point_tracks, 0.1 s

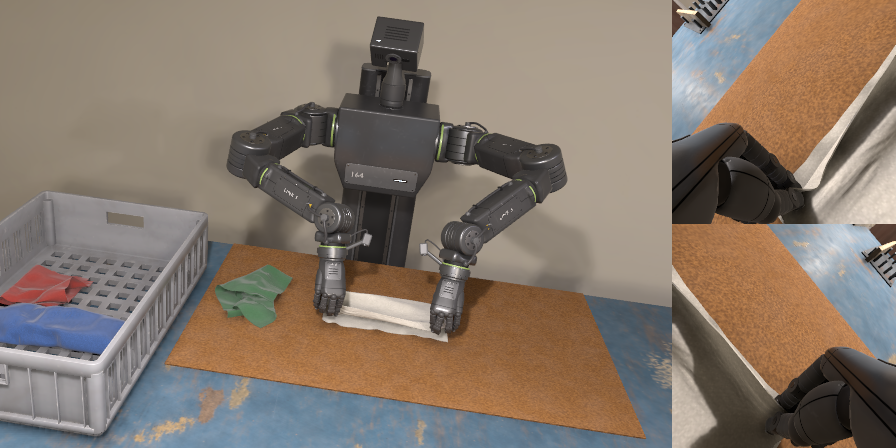R -6 187 1481, -12 80 59, 6 60 -80, 0, tips 13 35 105, 19 43 106, 4 41 106, -10 38 102, -23 40 92. L 216 222 1465, -4 81 59, 32 -55 77, 0, tips 15 -35 105, 18 -43 106, 7 -42 107, -11 -38 102, -23 -40 92. Base. Camera 807, 10 -90 -41
0: (338.8, 267.4, 1.410)
1: (331.9, 306.0, 1.489)
2: (332.5, 312.5, 1.473)
3: (0.013, 0.035, 0.105)
4: (0.019, 0.043, 0.106)
5: (0.004, 0.041, 0.106)
6: (-0.010, 0.038, 0.102)
7: (-0.023, 0.040, 0.092)
10: (442.6, 284.2, 1.394)
11: (436.4, 323.2, 1.472)
12: (434.4, 329.4, 1.457)
13: (0.015, -0.035, 0.105)
14: (0.018, -0.043, 0.106)
15: (0.007, -0.042, 0.107)
16: (-0.011, -0.038, 0.102)
17: (-0.023, -0.040, 0.092)
base: (0.000, 0.000, 0.000)

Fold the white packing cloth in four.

0: (338.8, 272.3, 1.399)
1: (332.0, 306.1, 1.488)
2: (332.2, 313.3, 1.473)
3: (0.015, 0.060, 0.094)
4: (0.016, 0.028, 0.099)
5: (0.004, 0.032, 0.101)
7: (-0.024, 0.040, 0.092)
10: (441.5, 288.5, 1.383)
11: (436.3, 322.8, 1.471)
12: (434.3, 329.7, 1.457)
13: (0.016, -0.058, 0.093)
14: (0.016, -0.029, 0.100)
15: (0.004, -0.032, 0.102)
17: (-0.023, -0.041, 0.092)
